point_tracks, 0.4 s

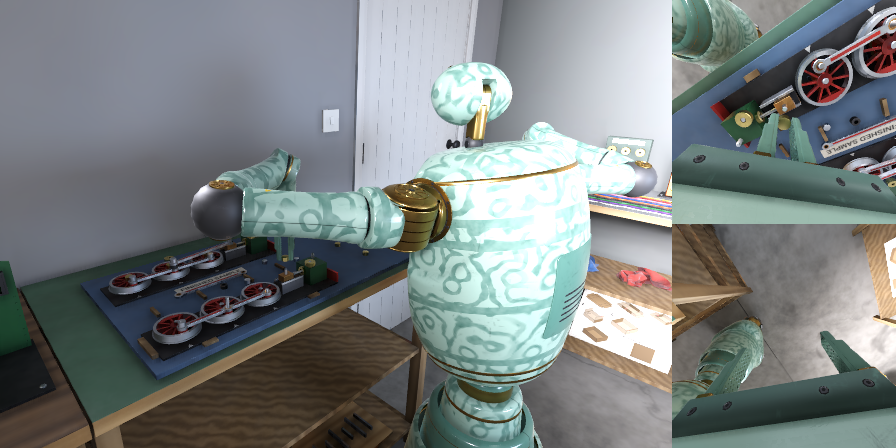R 618 -71 1346, -1 93 36, 88 -16 45, 98. L -122 73 995, 0 94 34, -100 1 -2, 17. Base. Camera 508, 1 -94 -33
0: (532.3, 164.6, 1.304)
1: (513.2, 203.6, 1.320)
2: (537.5, 198.6, 1.373)
10: (282.0, 205.6, 0.954)
11: (276.4, 253.5, 0.994)
12: (291.8, 253.4, 0.995)
base: (0.000, 0.000, 0.000)

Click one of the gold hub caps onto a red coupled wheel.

0: (532.2, 164.6, 1.304)
1: (513.2, 203.6, 1.320)
2: (537.5, 198.5, 1.373)
10: (234.8, 219.4, 0.868)
11: (234.5, 271.8, 0.905)
12: (243.9, 270.7, 0.911)
